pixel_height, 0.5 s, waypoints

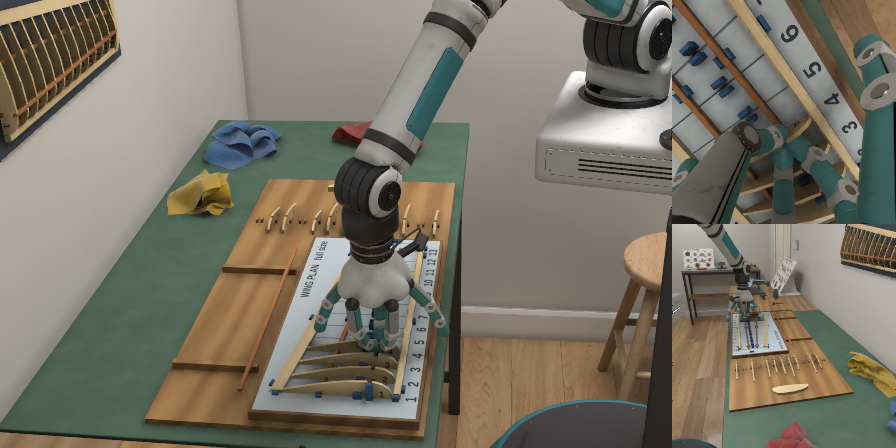R 21 790 1172, 3 100 8, -16 8 -98, 2, tips 0 -8 146, 89 -29 145, 6 8 147, -6 8 147, -90 -29 145. Base. Camera 840, -2 46 89, 100 5 0

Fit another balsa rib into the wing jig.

R378339050500500500504t500498499i500500500m502502500r498502500l500499500 B500500500
